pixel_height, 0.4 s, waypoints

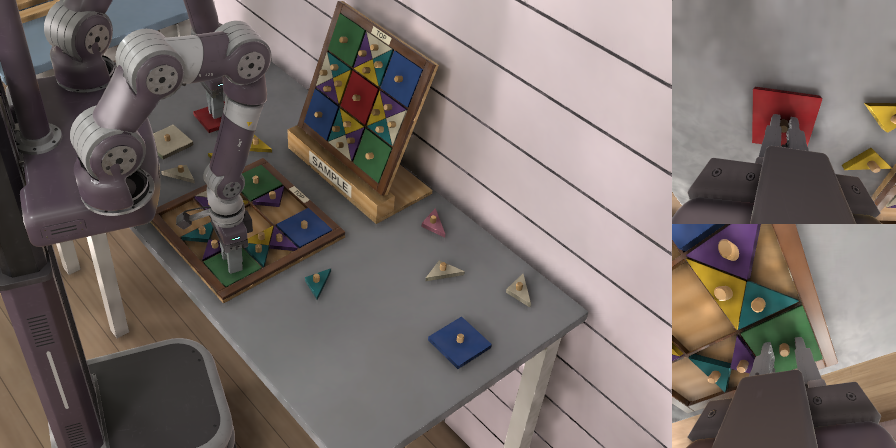R -204 1354 1297, 0 100 0, 40 0 -92, 32. L -288 1363 1827, 0 100 -1, 49 -1 -87, 13. Base. Camera 1389, 1 69 72, 100 -1 0

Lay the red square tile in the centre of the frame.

R232249065500500500500 L215100060500500500487 B500500500
